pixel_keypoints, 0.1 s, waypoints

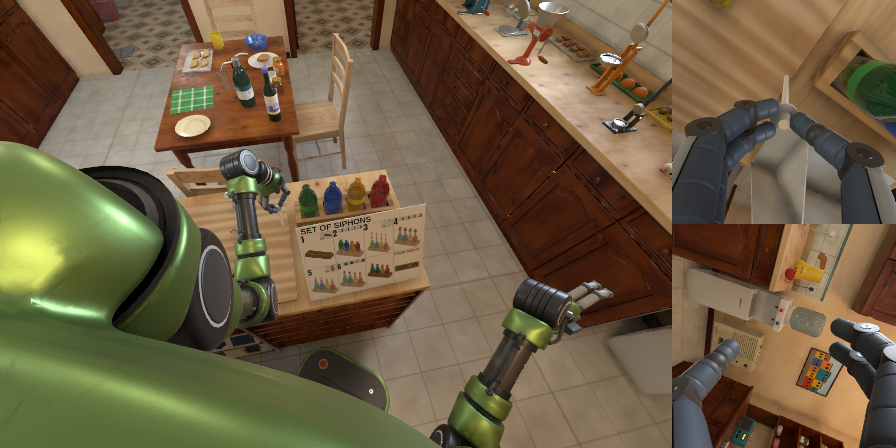R 606 195 626, 94 -8 34, 12 -82 -55, 80, tips 0 -49 146, 12 48 147, -12 48 147. L -202 -64 884, -3 55 84, 77 -52 37, 9, tips 0 13 145, 12 -13 146, -12 -14 146. Base. Camera 934, 0 -53 -85

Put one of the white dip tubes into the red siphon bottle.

R716634499734639504763597496t500501500i500501500m500501500 L458418445464456449460460453t500493497i500505498m500506498 B500500499
